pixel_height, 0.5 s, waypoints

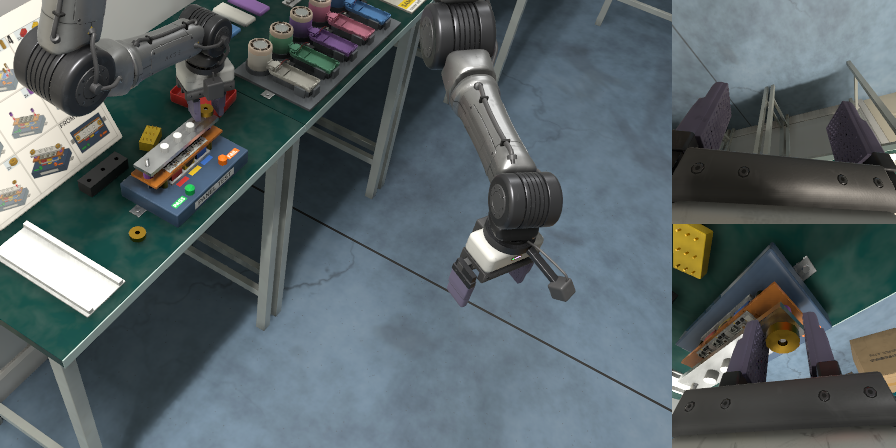R -142 909 1065, 0 100 0, 87 0 50, 36. L 319 809 623, 0 100 0, -88 0 -48, 94. Base. Camera 1022, 9 75 66, 99 -12 0

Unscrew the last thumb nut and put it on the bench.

R205107113500510500480 L486279212
